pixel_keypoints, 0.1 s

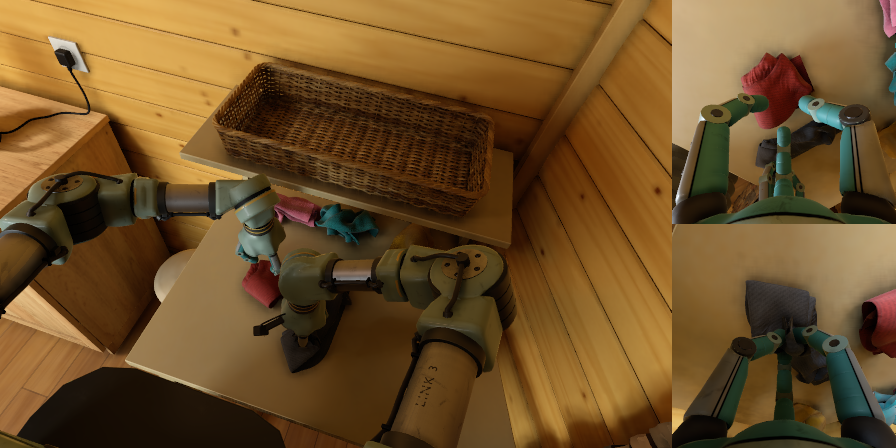R -70 233 845, -7 61 79, -2 -79 61, 7, tips 0 -3 146, 10 11 147, -13 8 145. L -156 77 896, -4 52 86, 43 -76 48, 40, tips 0 28 146, 24 -14 146, -24 -14 146. Base. Camera 874, 7 -61 -79

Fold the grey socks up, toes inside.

R471624516469682501470640527t500534472i462473459m536478465 L425509500t500500500i501500500m500500500 B500500500
